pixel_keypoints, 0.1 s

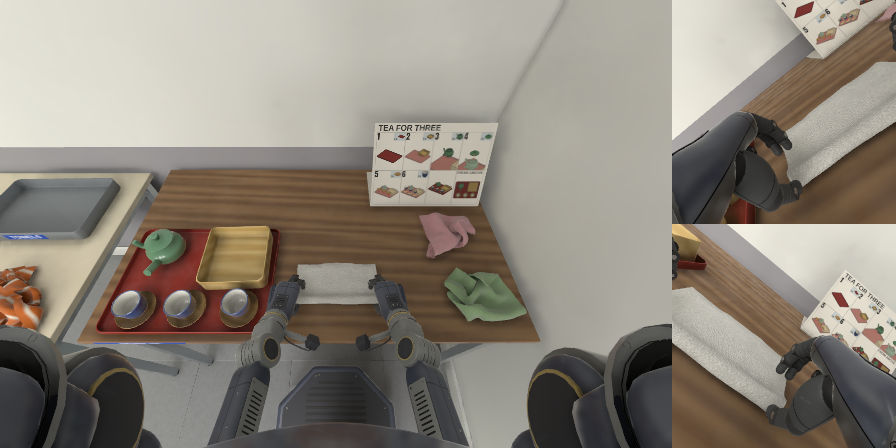R 115 210 733, -10 28 96, -12 -96 26, 40, tips 14 19 124, 24 74 125, 7 74 125, -10 41 66, -21 39 59. L -110 211 736, 9 27 96, -11 96 -26, 40, tips 15 -20 124, 24 -74 126, 6 -75 125, -10 -40 66, -21 -39 60. Base. Head 0 54. Camera 765, 0 -58 -81

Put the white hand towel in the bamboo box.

R554600478544621478540584483t501498500i500502500m500502500r500500500l501500499 L449606476459625478462589482t500502500i500499500m500499500r500500500l500500499 B500500500
